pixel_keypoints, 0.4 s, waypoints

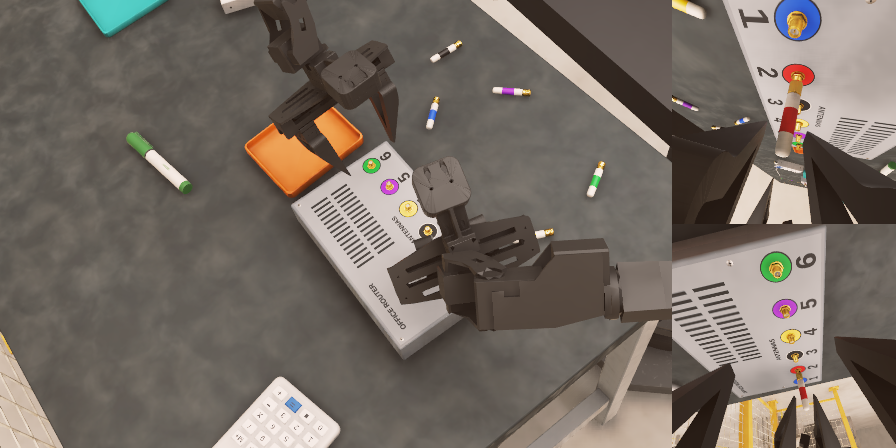R 37 -86 958, 47 73 49, 79 -60 14, 66. L 122 13 909, -7 -26 96, -93 36 3, 25. Camera 916, -18 -46 -87

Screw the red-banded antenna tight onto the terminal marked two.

R482264500504420500557360500 L645560499591534497625504501
